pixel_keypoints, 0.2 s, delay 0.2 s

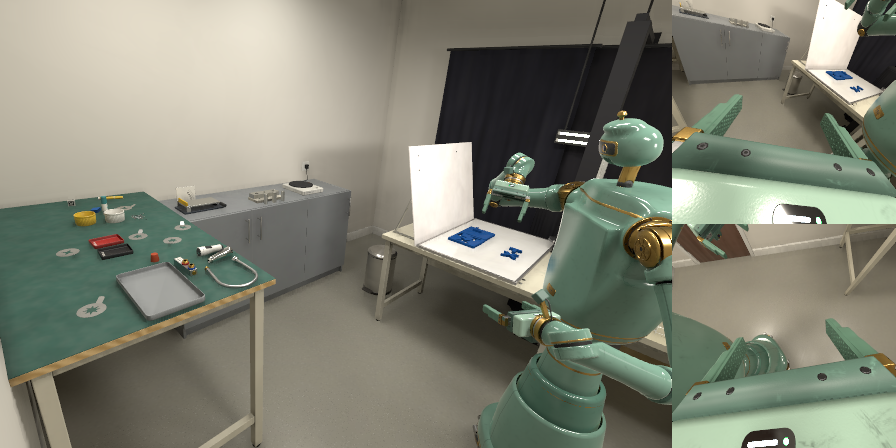R 599 -36 1230, -43 88 -20, -81 -27 52, 110. L 468 229 932, -18 -14 97, 98 -3 18, 110. Base. Camera 663, 8 -93 -35

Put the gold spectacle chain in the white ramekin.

R674441500 L702651500 B555474518
